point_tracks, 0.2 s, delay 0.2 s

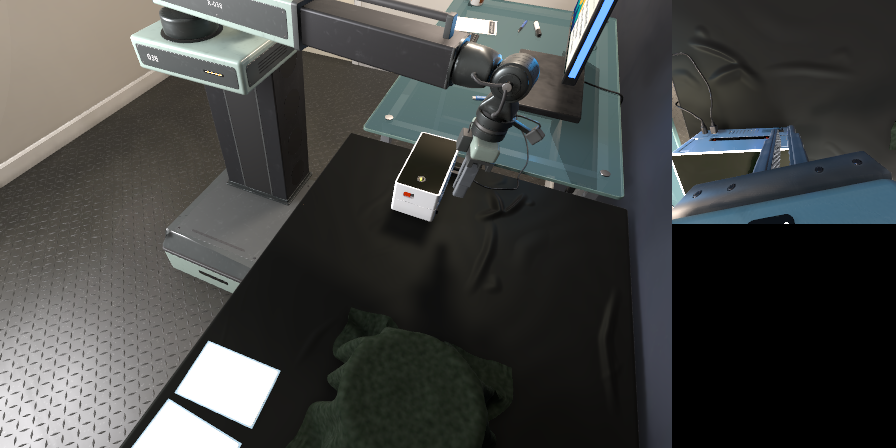R 272 -79 853, -13 66 74, -22 71 -67, 14. Camera 689, 1 -66 -75
0: (481.2, 142.2, 0.764)
1: (459.0, 182.0, 0.864)
2: (459.0, 192.0, 0.841)

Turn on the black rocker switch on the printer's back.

0: (488.0, 121.4, 0.729)
1: (464.5, 165.4, 0.829)
2: (464.7, 175.4, 0.806)
